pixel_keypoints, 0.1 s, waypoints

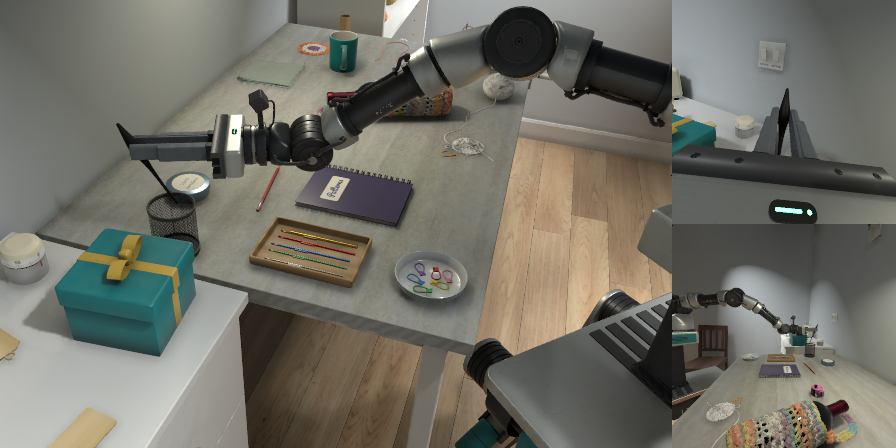R -313 -122 1023, -100 4 -7, -8 -59 80, 19. Camera 728, 4 -81 -59

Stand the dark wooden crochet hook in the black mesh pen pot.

R384419529308430533311415526
